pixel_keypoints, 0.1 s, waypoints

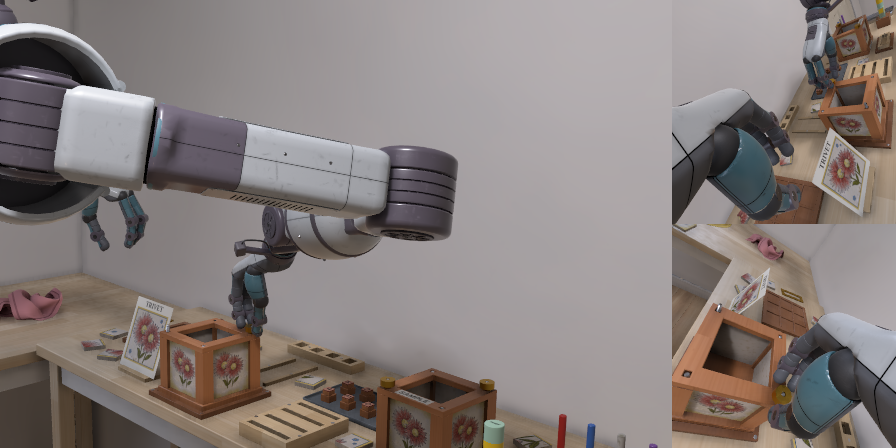R -164 191 1691, -3 97 23, -50 -21 84, 27, tips 22 34 154, 33 82 155, 9 82 154. L -469 35 1859, 16 97 17, -98 14 10, 36, tips 22 -30 153, 34 -86 155, 9 -86 154. Base. Camera 652, 2 -98 -18

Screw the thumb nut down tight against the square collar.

R418555502427648504405640497t499500499i500500500m500500500 L270440500268525500296519500t500500500i500501500m500500500
